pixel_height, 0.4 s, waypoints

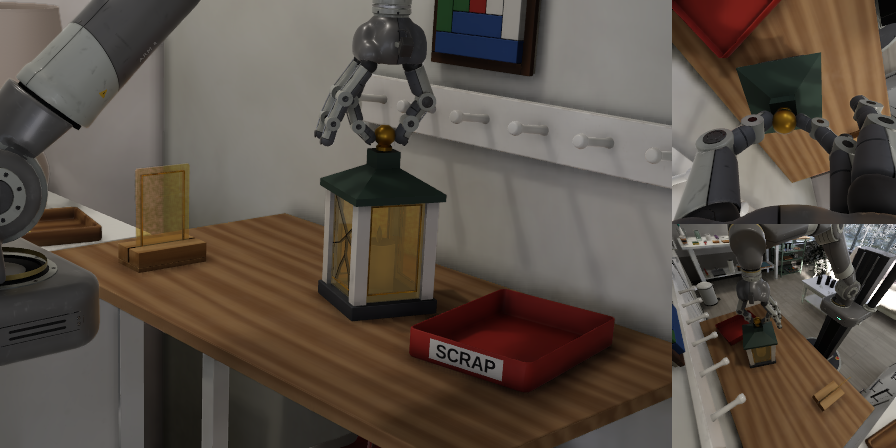R 88 280 1667, 0 100 0, -99 0 -16, 27, tips 0 -26 175, 30 95 176, 0 24 177, -30 95 176. Camera 561, 1 25 97, 100 -4 0

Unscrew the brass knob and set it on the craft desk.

R384130281500505500485t500507498i500500500m500489497r500500500
